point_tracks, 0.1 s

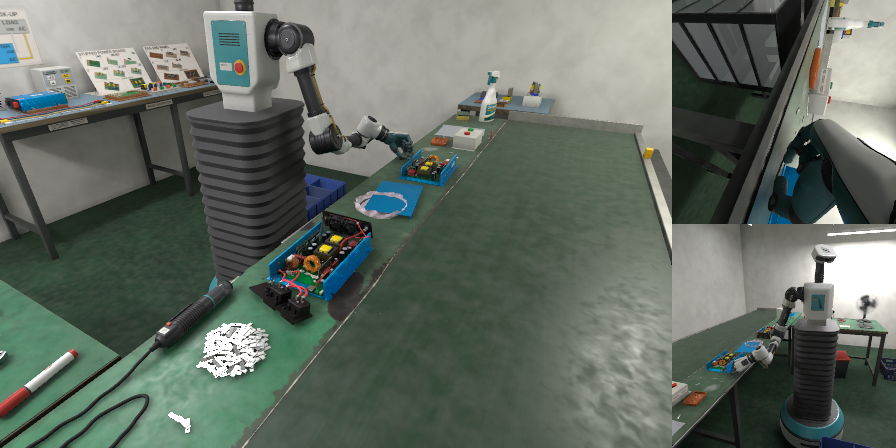R 312 -279 1652, 57 79 -20, 70 -35 63, 9, tips 18 29 107, 18 63 108, 6 44 65, -10 42 58, -21 41 52. Base. Camera 556, 0 -88 -48
0: (391.5, 136.0, 1.676)
1: (406.6, 158.0, 1.643)
2: (410.5, 156.4, 1.661)
3: (0.018, 0.029, 0.107)
4: (0.018, 0.063, 0.108)
5: (0.006, 0.044, 0.065)
6: (-0.010, 0.042, 0.058)
7: (-0.021, 0.041, 0.052)
base: (0.000, 0.000, 0.000)

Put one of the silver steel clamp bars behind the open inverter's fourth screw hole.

0: (391.5, 134.4, 1.673)
1: (406.9, 156.4, 1.641)
2: (410.5, 154.9, 1.657)
3: (0.017, 0.030, 0.106)
4: (0.019, 0.059, 0.106)
5: (0.006, 0.045, 0.066)
6: (-0.011, 0.042, 0.058)
7: (-0.021, 0.041, 0.053)
